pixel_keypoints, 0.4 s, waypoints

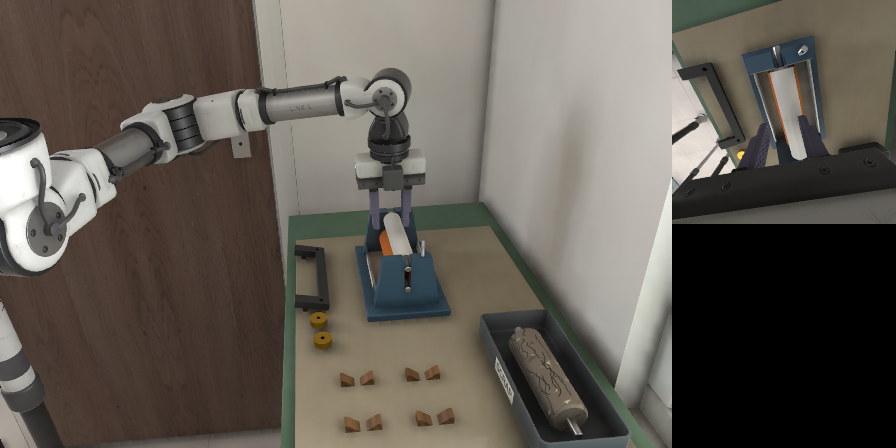R 95 -7 933, 6 87 49, 100 -8 2, 40. Base. Camera 583, -5 -88 -48

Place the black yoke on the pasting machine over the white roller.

R498397513485493511519490512 B500500500
